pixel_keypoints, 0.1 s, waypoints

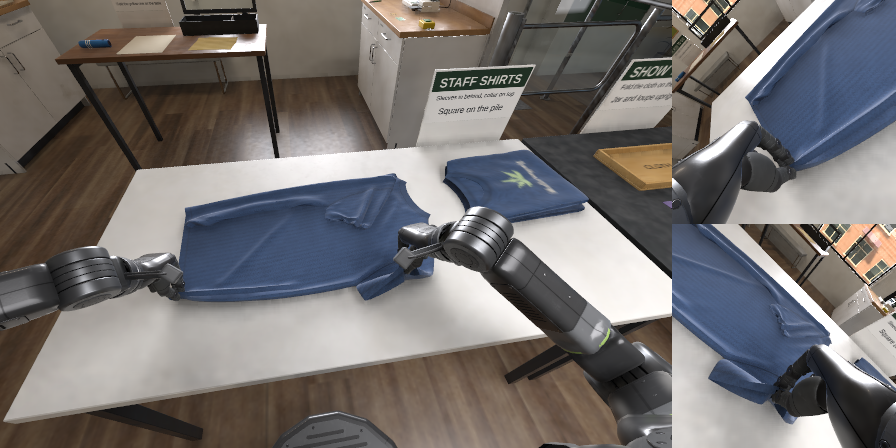R 152 88 600, 0 69 72, -31 -69 66, 0, tips 17 39 125, 22 51 126, 8 50 126, -12 47 122, -28 49 109. L -344 145 599, 0 73 68, 8 68 -73, 0, tips 17 -38 125, 22 -54 126, 9 -53 126, -13 -47 122, -28 -49 109. Base. Head -9 46. Camera 588, 1 -67 -74

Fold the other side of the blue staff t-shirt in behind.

R577477505567540512563530510t504543475i496475487m497489494r500501500l501501501 L314532508337594504339586497t504456474i496526487m496513494r500500500l500500500 B500500500 E499500
